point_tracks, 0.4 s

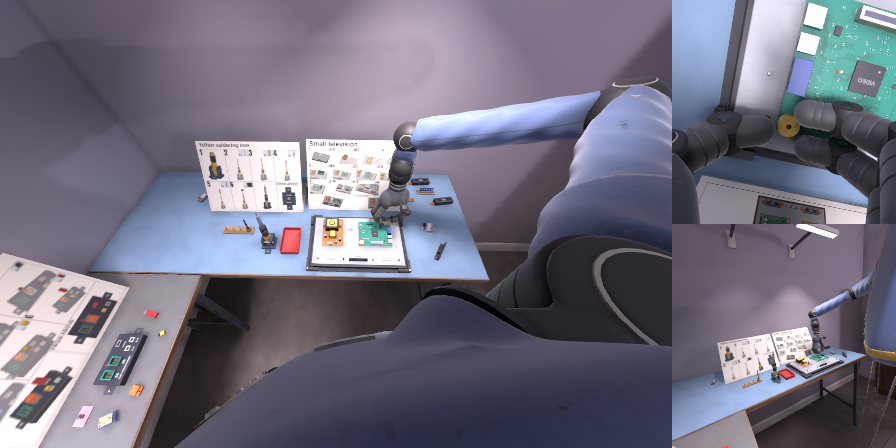R 219 -8 927, 1 70 72, -99 12 -10, 14, tips 0 -19 158, 15 17 160, -15 19 160. Base. Head -22 54. Camera 1580, 0 -58 -81
0: (393.1, 198.7, 0.841)
1: (391.9, 220.7, 0.929)
2: (384.0, 221.6, 0.926)
3: (0.000, -0.019, 0.158)
4: (0.015, 0.017, 0.160)
5: (-0.015, 0.019, 0.160)
base: (0.000, 0.000, 0.000)
head: (-0.384, 0.944)

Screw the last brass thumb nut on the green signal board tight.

0: (392.8, 198.3, 0.843)
1: (389.5, 218.4, 0.939)
2: (385.5, 223.0, 0.921)
3: (0.000, -0.018, 0.159)
4: (0.015, 0.016, 0.160)
5: (-0.015, 0.018, 0.160)
